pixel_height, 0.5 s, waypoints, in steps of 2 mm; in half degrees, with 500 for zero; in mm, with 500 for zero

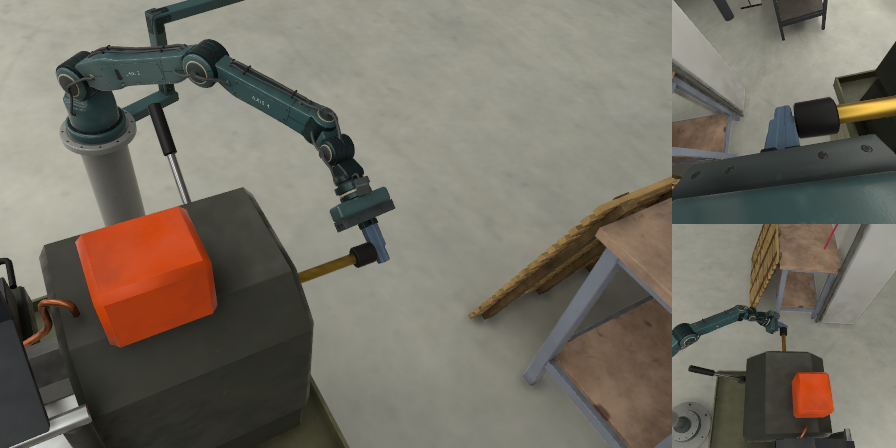R 145 818 682, 43 59 -69, -86 3 -51, 0. Camera 1808, 5 73 68, 100 -7 0

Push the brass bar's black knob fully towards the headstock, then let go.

R361263495500501500500
